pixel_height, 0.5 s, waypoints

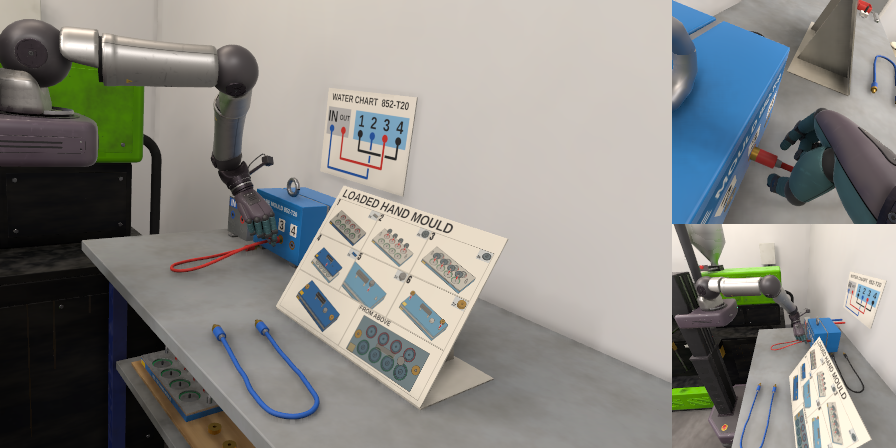R -137 395 1354, 23 94 26, 59 7 -80, 21, tips 15 22 124, 15 73 126, 6 44 74, -10 40 65, -22 39 59. Base. Camera 464, 3 24 97, 99 -11 0

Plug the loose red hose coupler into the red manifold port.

R267232081500500500504t500497500i500502499m500500500r500500500l500500500 B500500500
